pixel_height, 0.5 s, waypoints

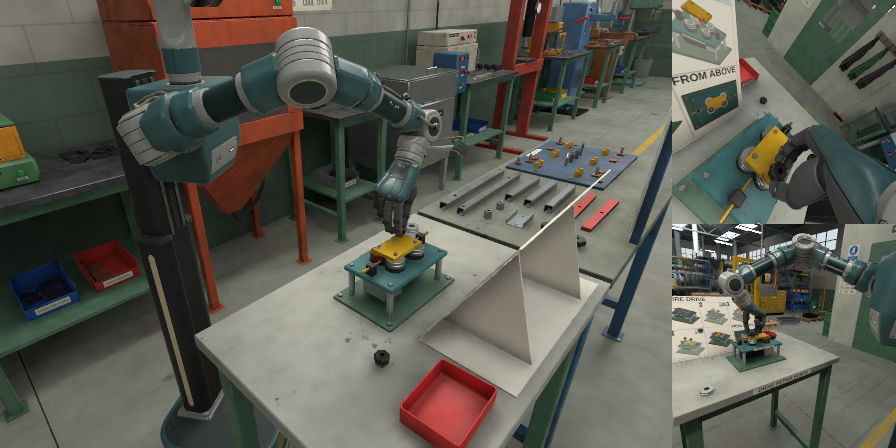R 126 424 793, -1 100 1, -57 0 -82, 23, tips 16 25 125, 24 64 126, 7 61 126, -10 40 66, -21 39 60. Base. Camera 566, -1 46 89, 100 3 0

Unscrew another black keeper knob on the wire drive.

R398225142503370498481t501520494i498488496m499494496r500500496l501501496 B500500500
